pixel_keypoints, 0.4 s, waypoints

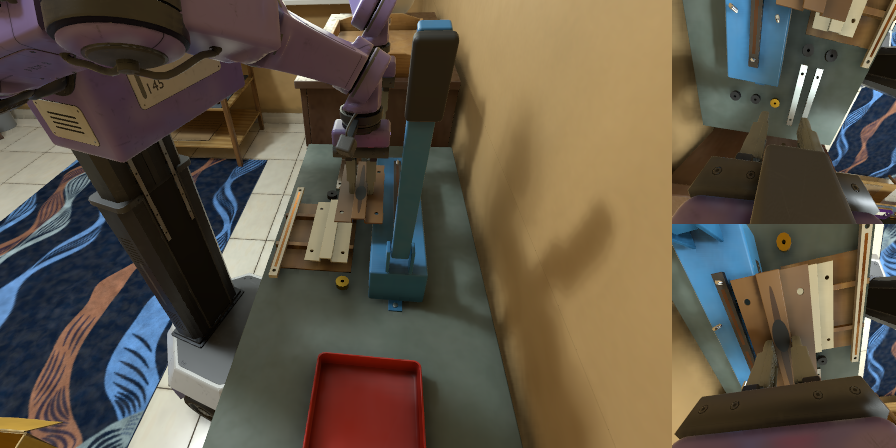R 48 -74 662, 5 74 67, -99 -5 13, 23. L 80 -248 799, 4 74 67, -99 -4 11, 42. Base. Camera 524, -4 -74 -67

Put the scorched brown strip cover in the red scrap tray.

R493403385507494400487492399 L535255500 B500500500
